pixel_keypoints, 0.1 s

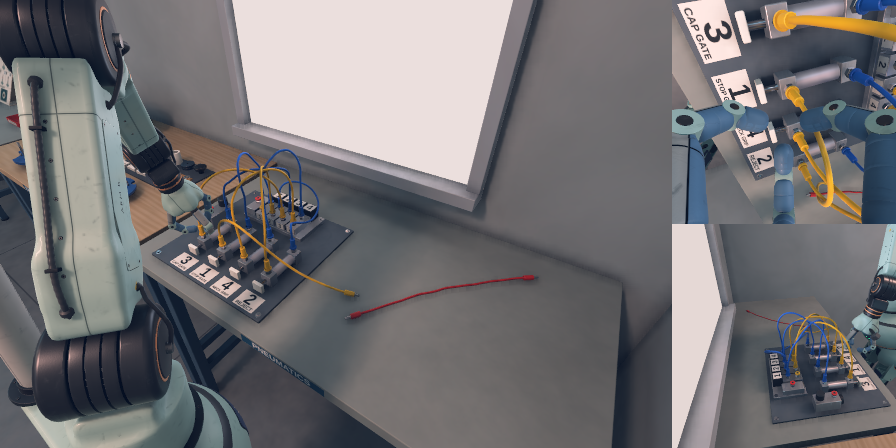R -341 9 919, 21 65 73, 93 -36 4, 31, tips 0 -23 133, 20 12 133, -21 12 133. Base. Camera 693, -1 -80 -60

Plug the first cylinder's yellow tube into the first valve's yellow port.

R344449476357503480374497479t500500500i501500499m500500500 B500500500
